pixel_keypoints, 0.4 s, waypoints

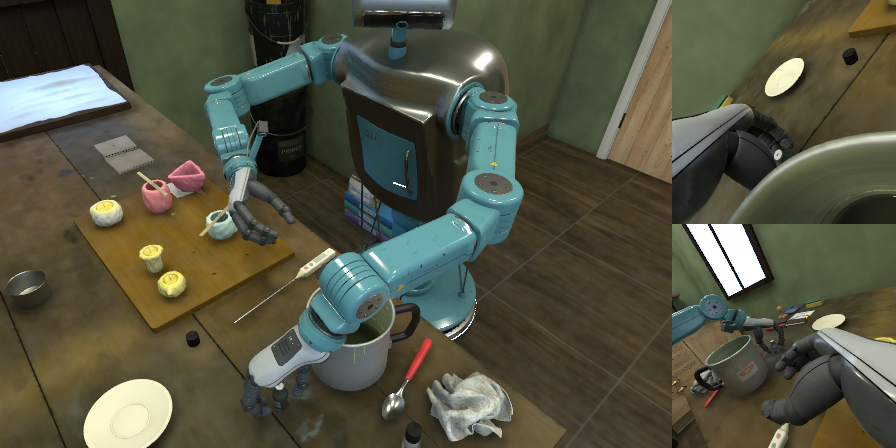R -103 5 866, 78 61 -8, -49 54 -68, 40, tips 15 19 124, 24 75 125, 6 74 125. L -81 250 693, -1 78 63, 90 -26 34, 36, tips 15 -21 124, 24 -72 125, 6 -72 125. Camera 656, 1 -78 -62

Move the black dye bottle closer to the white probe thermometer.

R393443500453488502432517498t500500500i500500500m500499500 L438679500458746497430763503t500493500i500507500m500508500
